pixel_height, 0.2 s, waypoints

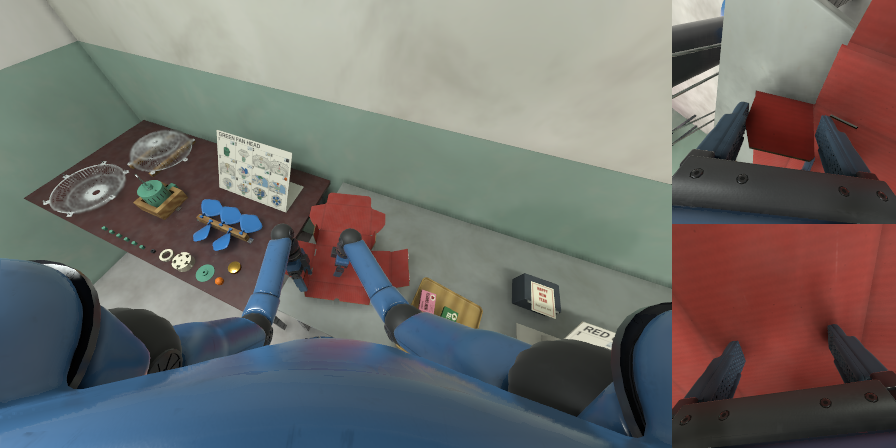R 11 894 377, -17 99 2, -13 0 -99, 94. L -118 854 290, 29 86 -42, 12 40 91, 76. Base. Camera 911, 0 84 54, 100 0 0

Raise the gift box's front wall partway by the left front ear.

R338263005500500500501 L305278055501500500505 B500500500
